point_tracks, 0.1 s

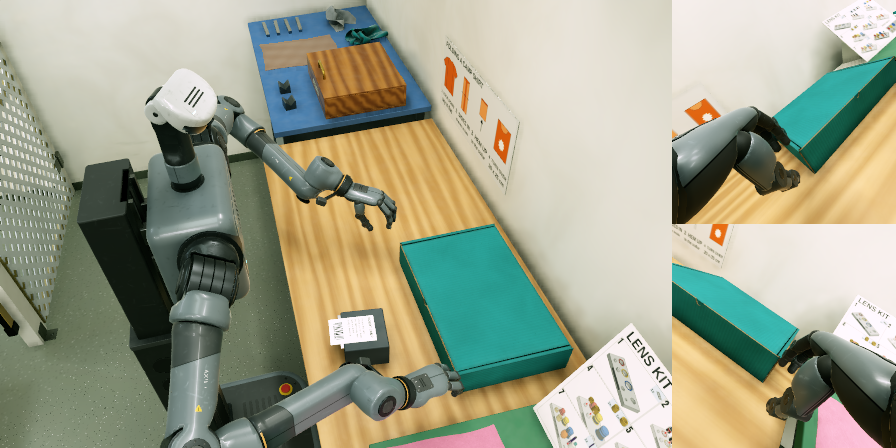R 216 364 1223, 29 50 82, 87 -50 -1, 50, tips 17 14 124, 27 80 125, 6 80 125, -16 81 121. L 121 1 1548, 36 79 49, -91 19 37, 39, tips 17 -19 124, 26 -75 124, 6 -75 124, -15 -75 121. Base. Camera 1214, -6 -72 -69
0: (423.7, 371.7, 1.126)
1: (418.8, 394.6, 1.224)
2: (446.2, 379.0, 1.223)
3: (0.017, 0.014, 0.124)
4: (0.027, 0.080, 0.125)
5: (0.006, 0.080, 0.125)
6: (-0.016, 0.081, 0.121)
10: (363.8, 188.2, 1.489)
11: (368.3, 225.3, 1.559)
12: (388.1, 221.4, 1.537)
13: (0.017, -0.019, 0.124)
14: (0.026, -0.075, 0.124)
15: (0.006, -0.075, 0.124)
16: (-0.015, -0.075, 0.121)
base: (0.000, 0.000, 0.000)

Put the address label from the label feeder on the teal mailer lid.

0: (421.8, 371.7, 1.124)
1: (417.3, 394.5, 1.222)
2: (444.7, 378.9, 1.221)
3: (0.017, 0.013, 0.124)
4: (0.027, 0.081, 0.125)
10: (362.1, 187.9, 1.487)
11: (366.9, 225.1, 1.557)
12: (386.9, 221.0, 1.535)
13: (0.017, -0.018, 0.124)
15: (0.006, -0.074, 0.124)
base: (-0.050, 0.000, -0.001)
